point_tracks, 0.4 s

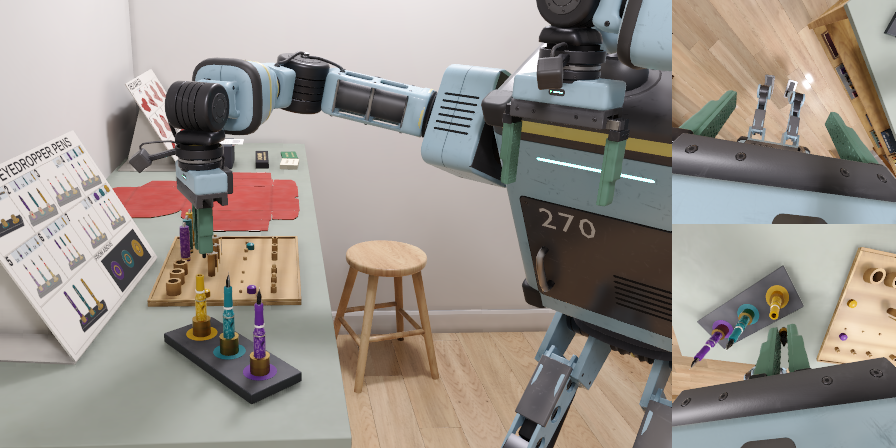R -202 29 1028, -2 95 32, -45 -30 84, 10. L 254 -48 783, -2 95 32, -71 -24 66, 110. Base. Camera 526, 2 -95 -32
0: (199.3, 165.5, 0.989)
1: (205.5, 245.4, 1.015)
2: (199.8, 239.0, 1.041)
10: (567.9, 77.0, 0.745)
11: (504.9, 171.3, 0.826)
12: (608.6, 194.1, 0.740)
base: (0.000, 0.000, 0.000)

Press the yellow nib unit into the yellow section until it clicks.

0: (194.9, 179.8, 0.981)
1: (199.8, 259.0, 1.010)
2: (196.1, 254.5, 1.028)
10: (567.7, 77.1, 0.745)
11: (504.8, 171.3, 0.827)
12: (608.4, 194.1, 0.740)
